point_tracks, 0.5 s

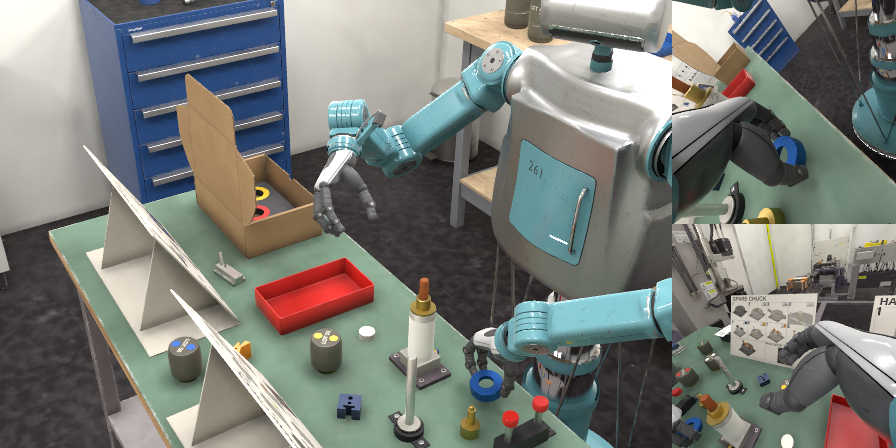R 33 -7 1488, 45 88 -18, -81 32 -49, 60, tips 15 9 124, 21 84 126, 4 84 125. L 274 274 1453, 2 85 53, 48 46 -75, 49, tips 18 -13 124, 21 -76 125, 3 -79 125. Base. Camera 1049, -1 -85 -53
0: (323.6, 162.1, 1.509)
1: (370.8, 212.4, 1.508)
2: (335.4, 226.4, 1.469)
3: (0.015, 0.009, 0.124)
4: (0.021, 0.084, 0.126)
5: (0.004, 0.084, 0.125)
10: (496.3, 324.9, 1.390)
11: (502.8, 390.2, 1.427)
12: (478.5, 366.7, 1.479)
13: (0.018, -0.013, 0.124)
14: (0.021, -0.076, 0.125)
15: (0.003, -0.079, 0.125)
base: (0.000, 0.000, 0.000)

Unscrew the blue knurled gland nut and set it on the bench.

0: (323.7, 162.3, 1.509)
1: (371.0, 212.6, 1.508)
2: (335.5, 226.7, 1.469)
3: (0.015, 0.010, 0.125)
10: (494.5, 338.3, 1.406)
11: (500.7, 402.3, 1.443)
12: (477.4, 379.1, 1.495)
13: (0.017, -0.014, 0.125)
14: (0.021, -0.077, 0.125)
15: (0.004, -0.079, 0.126)
